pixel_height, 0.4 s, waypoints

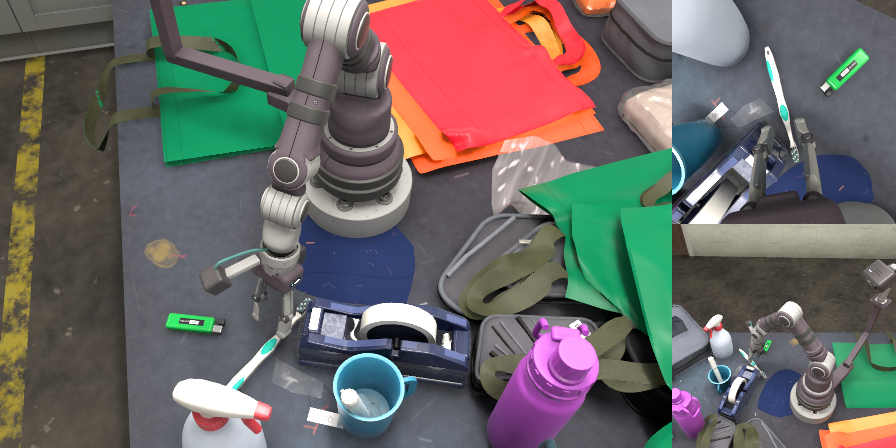R -79 709 385, -14 97 -18, -79 0 62, 27. Camera 777, 0 80 60, 100 0 0

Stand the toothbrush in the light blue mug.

R270338020501500499500
